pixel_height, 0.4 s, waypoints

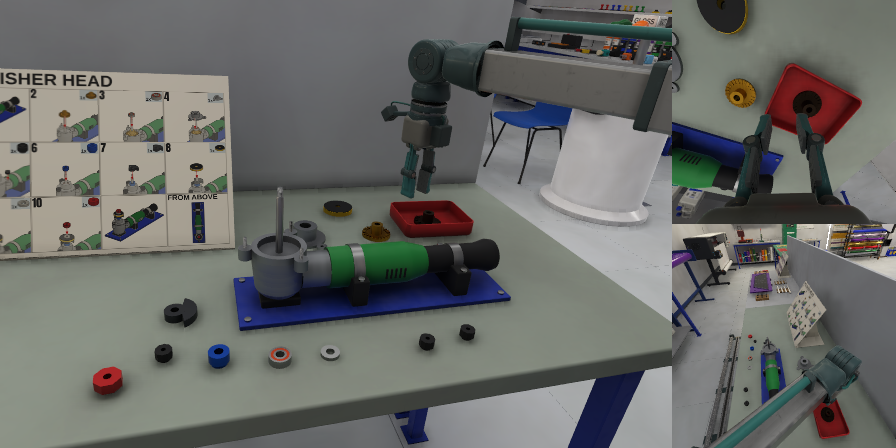R 174 313 827, 0 100 0, 76 0 65, 32. Base. Camera 403, 3 44 90, 100 -7 0

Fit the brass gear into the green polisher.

R380202067500500500500 B500500500
